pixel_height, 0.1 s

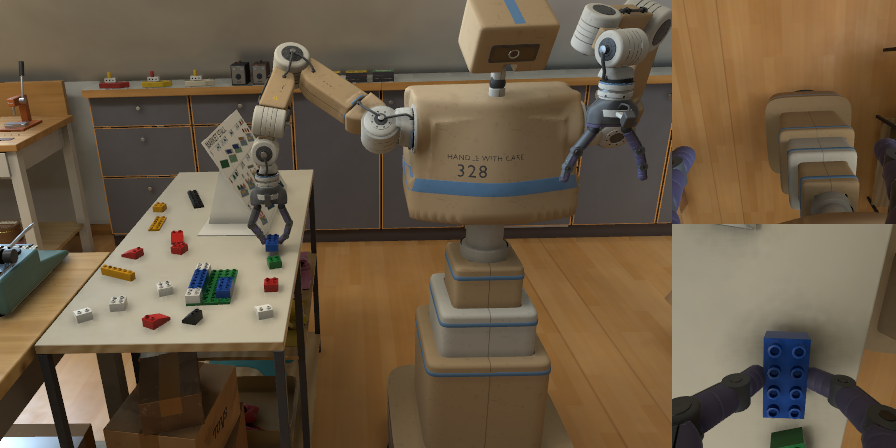R -183 631 1465, 0 100 0, 100 0 4, 25, tips 0 -20 146, 0 22 146. L 505 374 1140, 0 100 0, -100 0 1, 126, tips 0 75 146, 0 -74 147. Base. Camera 666, -1 38 93, 100 3 0

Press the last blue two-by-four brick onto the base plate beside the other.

R258234067500500500485t500523490i500465483 L603173292 B500500500
